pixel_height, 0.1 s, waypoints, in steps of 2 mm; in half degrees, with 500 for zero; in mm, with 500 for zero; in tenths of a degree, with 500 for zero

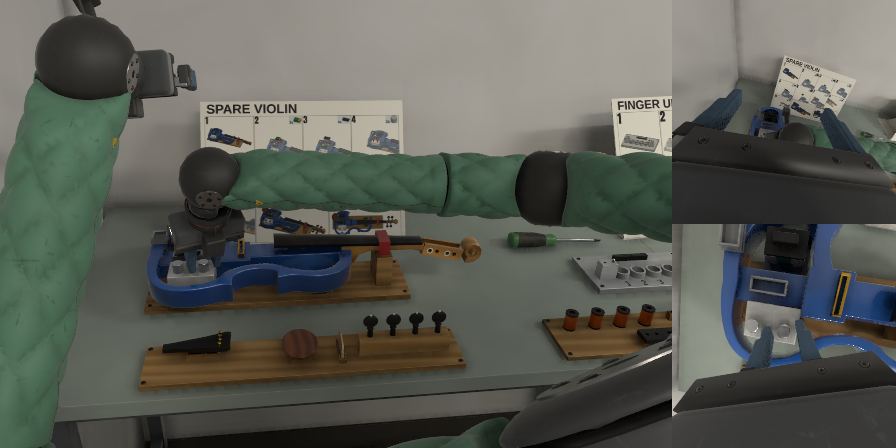R -216 552 884, -20 91 37, 88 0 48, 32. L -241 219 769, -7 36 93, 99 -6 9, 110. Base. Camera 1503, 1 47 88, 100 -1 0

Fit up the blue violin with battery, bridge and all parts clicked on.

R203261475500499501494 L142084642500500500500 B500500500
